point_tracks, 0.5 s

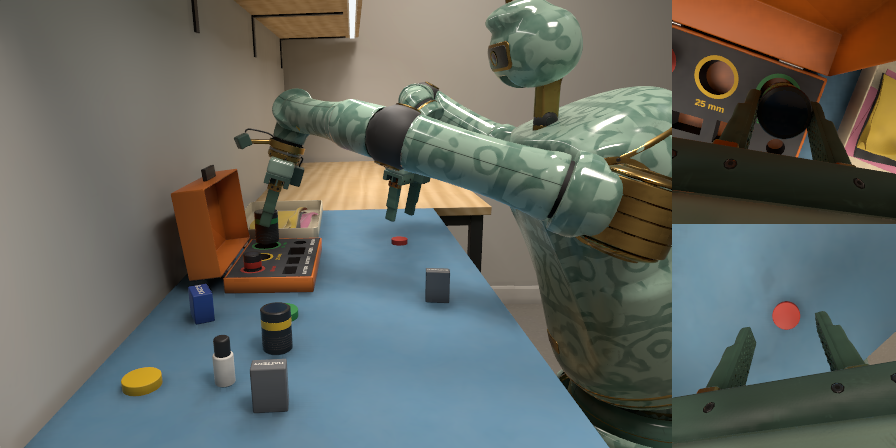R 137 -26 1062, -13 92 37, 66 -19 72, 60. L -137 -14 989, -30 93 20, -8 -24 97, 45. Base. Camera 1087, -3 -97 -24
0: (410.5, 156.0, 1.017)
1: (388.7, 214.3, 1.033)
2: (410.3, 207.6, 1.091)
10: (282.4, 157.6, 0.965)
11: (266.5, 212.4, 1.021)
12: (264.6, 219.7, 0.958)
base: (0.000, 0.000, 0.000)

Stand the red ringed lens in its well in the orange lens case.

0: (410.5, 156.0, 1.017)
1: (388.7, 214.4, 1.033)
2: (410.3, 207.7, 1.091)
10: (281.4, 160.0, 0.963)
11: (265.4, 215.6, 1.012)
12: (263.9, 221.4, 0.963)
